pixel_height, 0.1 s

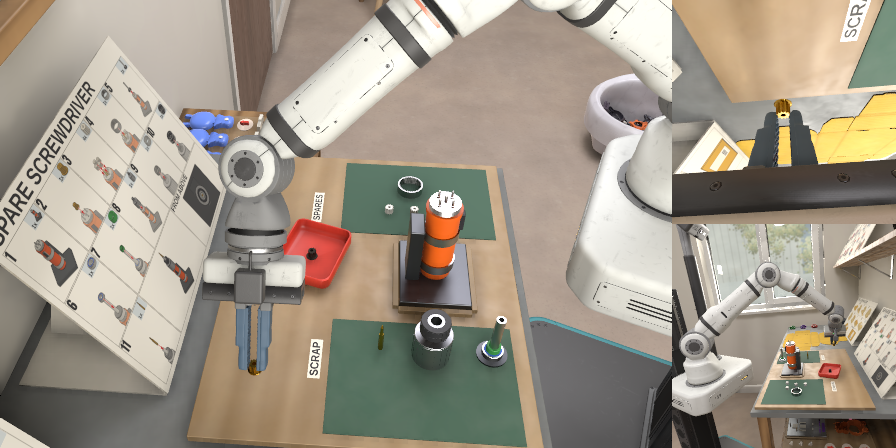R -91 647 443, -3 82 -57, 100 0 -6, 10. Camera 734, 1 70 72, 100 -1 0

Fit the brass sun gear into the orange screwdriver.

R277324121500500500490
